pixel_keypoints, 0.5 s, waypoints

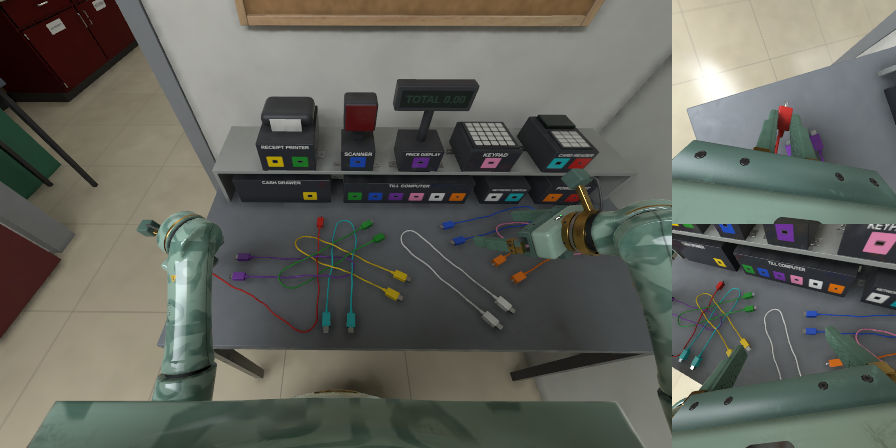R 334 9 524, -36 -3 93, 85 -43 31, 110. L -322 87 598, -42 30 86, 52 -70 50, 18. Base. Head 0 53. Camera 627, 0 -60 -80

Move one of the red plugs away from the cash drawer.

R733510499 L343606479345616460340629471 B500500500
